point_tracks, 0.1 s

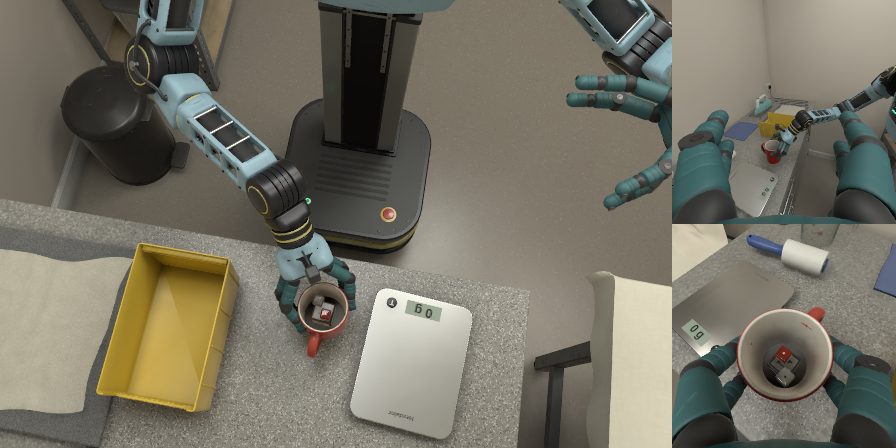R -21 133 981, 29 83 47, -92 39 -12, 68, tips 19 -41 131, 19 43 131, -19 42 131, -19 -40 131. L 296 -92 684, -98 20 1, -18 -92 34, 112, tips 19 66 131, 19 -66 131, -19 -66 131, -19 66 131. Camera 1057, 0 -30 -95
0: (297.9, 245.1, 0.925)
1: (346.9, 295.5, 0.987)
2: (296.5, 317.6, 0.976)
3: (0.019, -0.041, 0.131)
4: (0.019, 0.043, 0.131)
5: (-0.019, 0.042, 0.131)
6: (-0.019, -0.040, 0.131)
10: (707.2, 118.5, 0.682)
11: (581.8, 90.1, 0.706)
12: (621.0, 193.8, 0.661)
13: (0.019, 0.066, 0.131)
14: (0.019, -0.066, 0.131)
15: (-0.019, -0.066, 0.131)
16: (-0.019, 0.066, 0.131)

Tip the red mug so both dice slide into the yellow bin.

0: (295.2, 234.1, 0.866)
1: (343.0, 290.0, 0.927)
2: (298.4, 309.5, 0.918)
3: (0.019, -0.019, 0.127)
4: (0.019, 0.010, 0.125)
5: (-0.019, 0.007, 0.124)
6: (-0.019, -0.008, 0.124)
10: (707.2, 118.0, 0.682)
11: (581.8, 89.7, 0.706)
12: (621.0, 193.3, 0.661)
